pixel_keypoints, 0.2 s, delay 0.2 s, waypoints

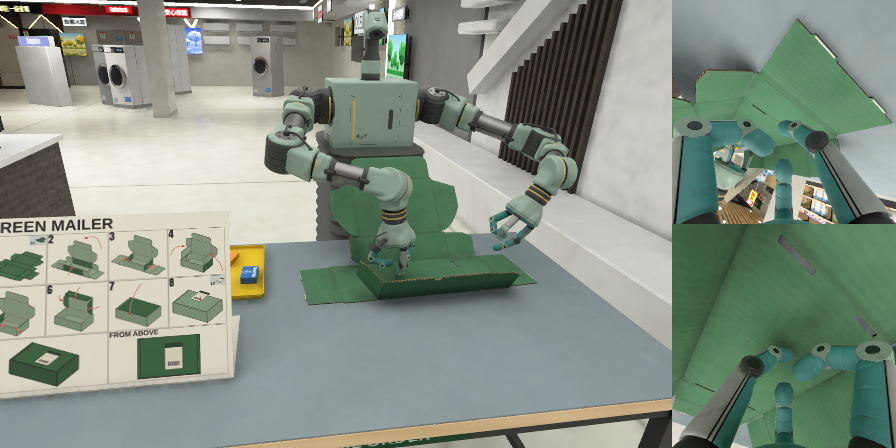R 161 125 1094, 12 91 41, -34 -35 87, 11, tips 0 3 145, 16 9 108, -17 10 108. L 432 57 1142, -56 80 23, 82 57 3, 10, tips 0 0 147, 16 -9 108, -17 -10 108. Base. Camera 553, 2 -92 -39

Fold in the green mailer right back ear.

R557515507563580510558574504t500495502i500500500m500500500 L675467596650519588643509576t500500500i500500501m500500500 B501500500
